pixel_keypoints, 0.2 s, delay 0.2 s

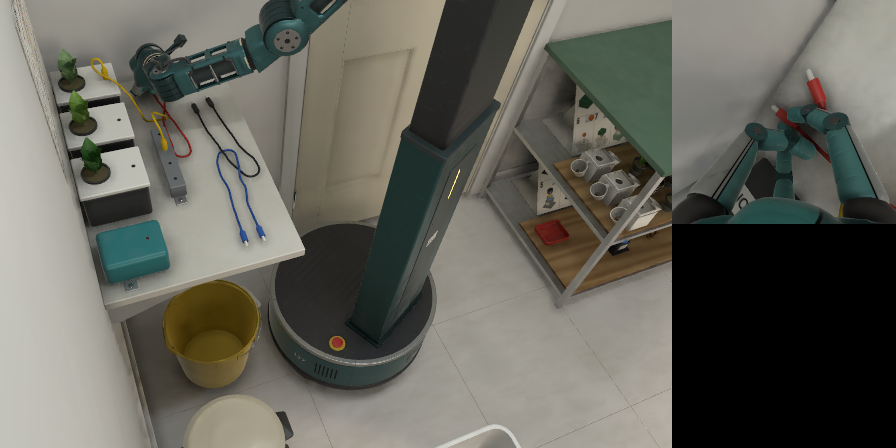R -449 -336 1516, -36 10 93, 32 95 2, 18, tips 0 27 115, 12 7 151, -10 6 150. Base. Camera 1060, 12 -61 -79

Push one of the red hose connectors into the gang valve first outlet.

R317263498311281498314295498t500500500i483489488m517490488 B500500500
